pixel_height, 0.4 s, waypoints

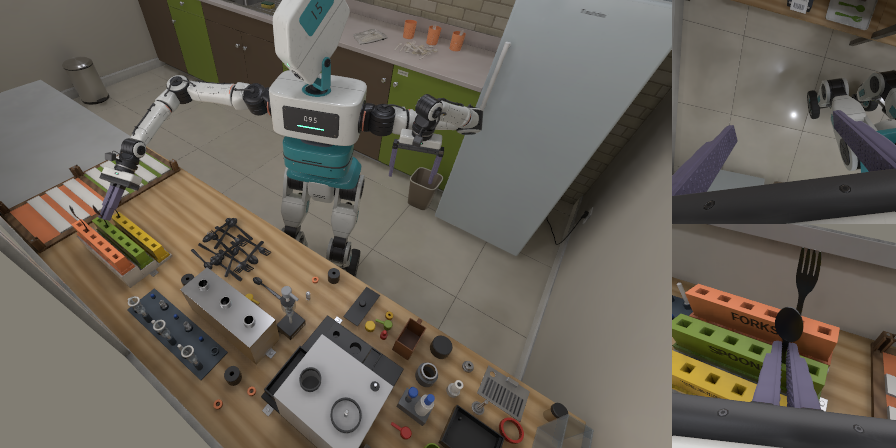R -769 879 793, -28 54 -80, -94 3 35, 7. L 291 752 905, 0 100 0, -97 0 24, 128. Base. Camera 1016, 3 75 66, 100 -4 0

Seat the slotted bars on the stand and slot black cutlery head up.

R105215136500500500515 L410175264 B500500500
